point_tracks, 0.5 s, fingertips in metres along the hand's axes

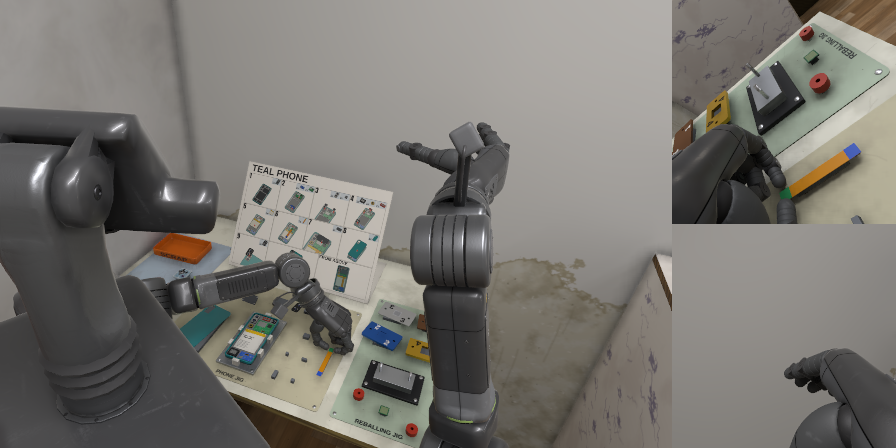R 146 -112 601, -32 -52 79, 95 -22 24, 96, tips 15 -12 123, 21 106 124, 4 106 125, -13 107 122, -28 104 102. L -10 294 1043, -3 85 53, -94 -21 28, 3, tips 18 -34 106, 18 -60 108, 6 -43 74, -10 -41 66, -22 -39 59. Base. Camera 814, 5 -84 -54
0: (499.6, 179.4, 0.507)
1: (405.2, 147.3, 0.587)
2: (482.2, 132.0, 0.615)
3 thumb: (0.015, -0.012, 0.123)
4 index: (0.021, 0.106, 0.124)
5 middle: (0.004, 0.106, 0.125)
6 ring: (-0.013, 0.107, 0.122)
7 little: (-0.028, 0.104, 0.102)
10: (332.2, 311.7, 0.979)
11: (326.0, 348.7, 1.046)
12: (335.3, 351.6, 1.039)
13 thumb: (0.018, -0.034, 0.106)
14 index: (0.018, -0.060, 0.108)
15 middle: (0.006, -0.043, 0.074)
16 ring: (-0.010, -0.041, 0.066)
17 little: (-0.022, -0.039, 0.059)
base: (0.000, 0.000, 0.000)

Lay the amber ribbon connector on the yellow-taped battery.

0: (499.5, 179.5, 0.507)
1: (405.1, 147.3, 0.587)
2: (482.1, 132.0, 0.615)
10: (332.2, 311.7, 0.979)
11: (326.7, 348.8, 1.046)
12: (334.7, 351.4, 1.040)
13 thumb: (0.018, -0.035, 0.106)
14 index: (0.018, -0.055, 0.108)
16 ring: (-0.010, -0.040, 0.066)
17 little: (-0.021, -0.039, 0.059)
